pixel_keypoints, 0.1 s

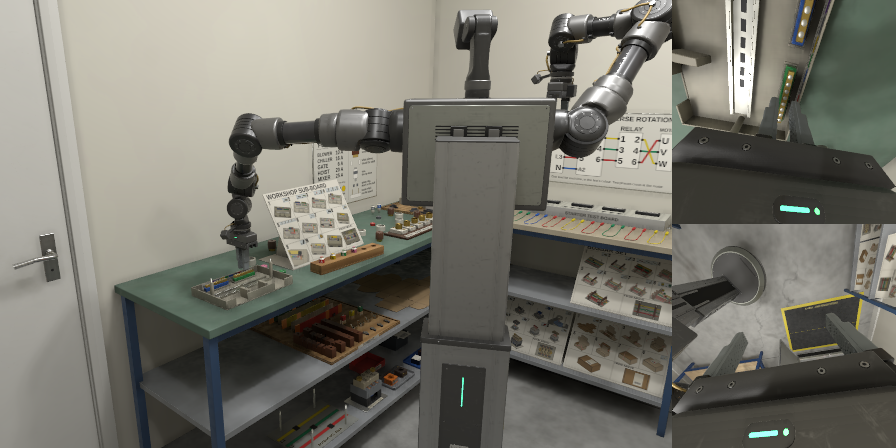R 699 -323 1611, 1 97 25, 63 -20 75, 110. L -319 143 1758, 2 97 26, -76 -15 63, 16. Base. Camera 635, -1 -97 -25

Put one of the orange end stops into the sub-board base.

R722288500 L405489493400538500415544486
